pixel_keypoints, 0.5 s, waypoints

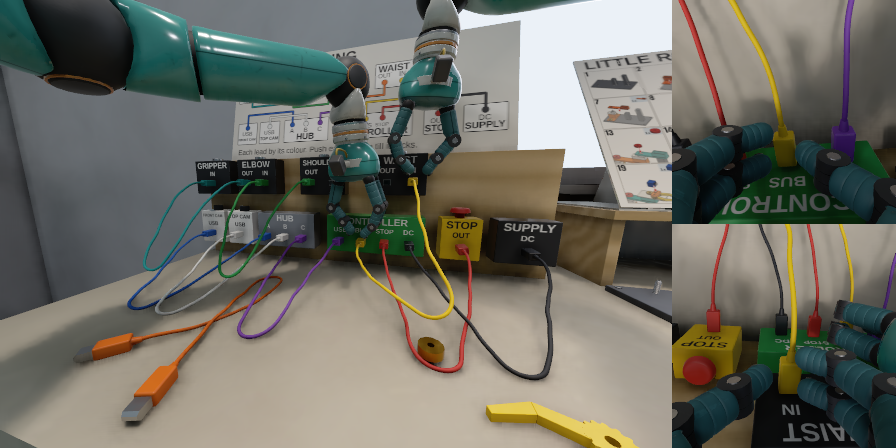R 137 -97 373, -5 96 27, -99 -9 12, 15, tips 0 -16 145, 12 15 146, -12 16 146. L 41 7 413, 10 96 27, -90 -2 43, 14, tips 0 16 145, 12 -15 146, -12 -15 146. Base. Head 0 9. Camera 166, 0 -99 -16

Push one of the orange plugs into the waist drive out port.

R609241341614385323584388391t500496501i500504501m500503501 L501293392495415403519412409t500503501i500496501m500496501 B500500500
